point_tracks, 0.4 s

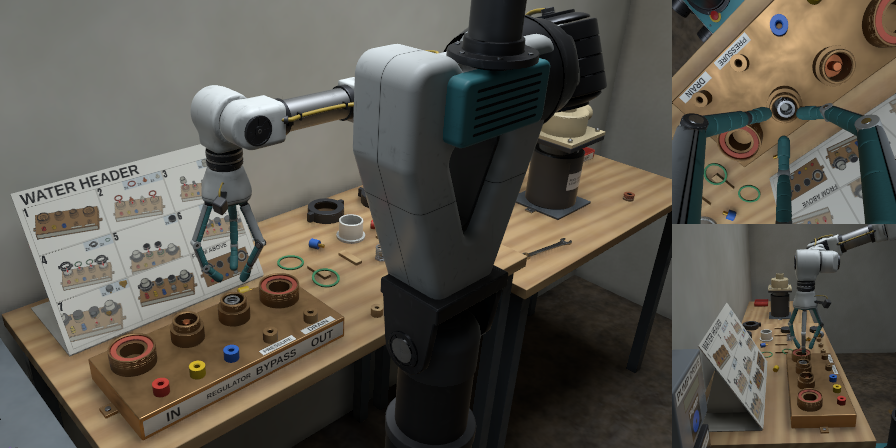R -183 84 1213, -1 88 47, -88 -24 42, 34, tips 0 -23 200, 20 12 200, -20 11 200. Base. Camera 787, 1 -88 -47
0: (227.1, 209.8, 1.156)
1: (243.6, 274.8, 1.201)
2: (218.7, 266.7, 1.224)
3: (0.000, -0.023, 0.200)
4: (0.020, 0.012, 0.200)
5: (-0.020, 0.011, 0.200)
base: (0.000, 0.000, 0.000)

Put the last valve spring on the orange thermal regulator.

0: (226.6, 208.0, 1.155)
1: (243.1, 273.0, 1.200)
2: (218.9, 265.2, 1.222)
3: (0.000, -0.021, 0.200)
4: (0.018, 0.011, 0.200)
5: (-0.019, 0.011, 0.200)
